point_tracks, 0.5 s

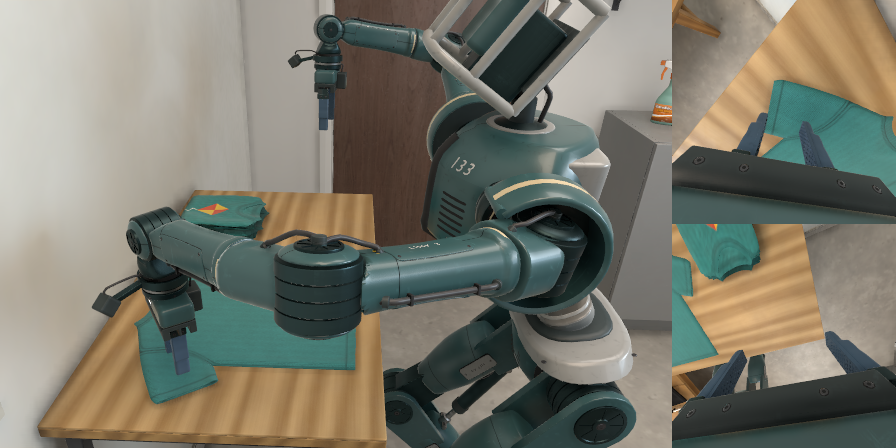R -22 -254 1316, -2 92 39, 12 -39 91, 110. L -241 198 819, -1 89 46, -50 -40 77, 45. Base. Camera 1373, 1 -89 -46
0: (326.7, 67.8, 1.269)
1: (322.2, 124.5, 1.256)
2: (329.3, 113.2, 1.375)
10: (165.0, 287.5, 0.764)
11: (170.2, 341.4, 0.844)
12: (182.0, 366.6, 0.794)
base: (0.000, 0.000, 0.000)

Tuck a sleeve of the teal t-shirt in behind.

0: (326.1, 92.6, 1.312)
1: (314.5, 143.1, 1.274)
2: (331.5, 141.7, 1.396)
10: (165.1, 287.4, 0.764)
11: (170.2, 341.3, 0.844)
12: (182.1, 366.5, 0.794)
